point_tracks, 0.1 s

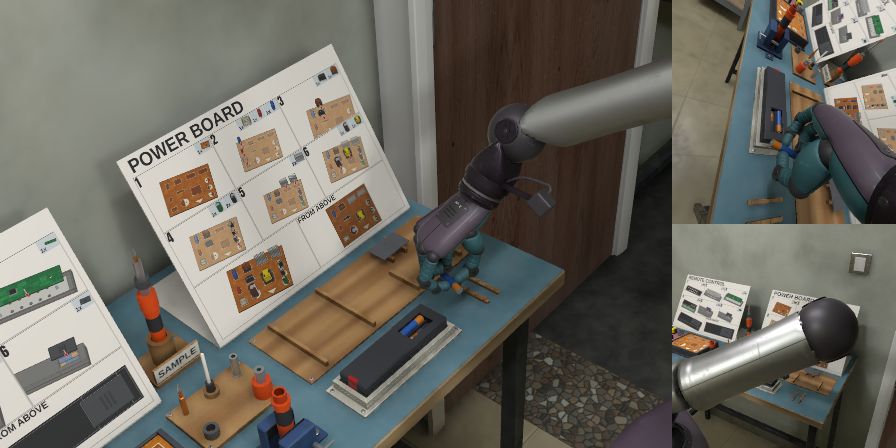R 158 88 1244, 10 78 61, -91 32 -26, 1, tips 17 34 107, 19 56 108, 7 44 68, -10 41 61, -22 40 55. Camera 903, -9 -79 -60
0: (446.5, 218.6, 1.171)
1: (455.0, 284.1, 1.247)
2: (441.9, 289.0, 1.241)
3: (0.017, 0.034, 0.107)
4: (0.019, 0.056, 0.108)
5: (0.007, 0.044, 0.068)
6: (-0.010, 0.041, 0.061)
7: (-0.022, 0.040, 0.055)

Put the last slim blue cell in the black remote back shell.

0: (437.5, 225.8, 1.161)
1: (446.9, 293.0, 1.235)
2: (432.4, 294.1, 1.236)
3: (0.018, 0.037, 0.106)
4: (0.020, 0.053, 0.107)
7: (-0.021, 0.040, 0.055)
